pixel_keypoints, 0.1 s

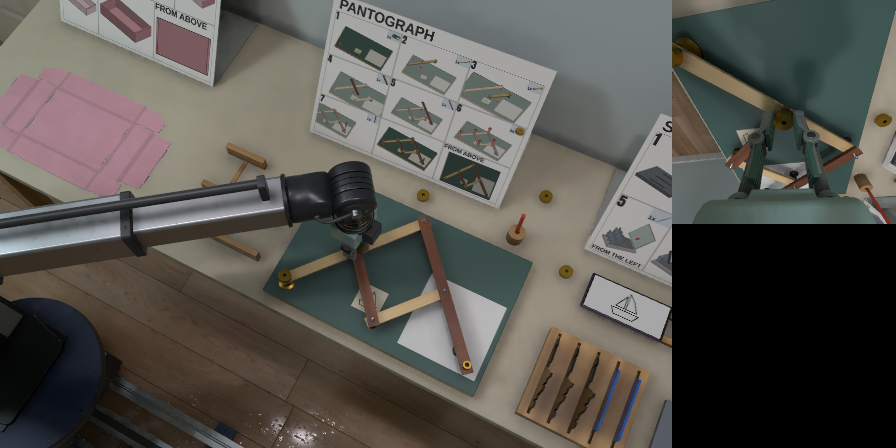R 36 39 1259, 5 40 92, 55 -78 31, 24. Base. Camera 1239, -5 -40 -92

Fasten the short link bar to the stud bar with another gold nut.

R517491501513532506524528496 B500500500
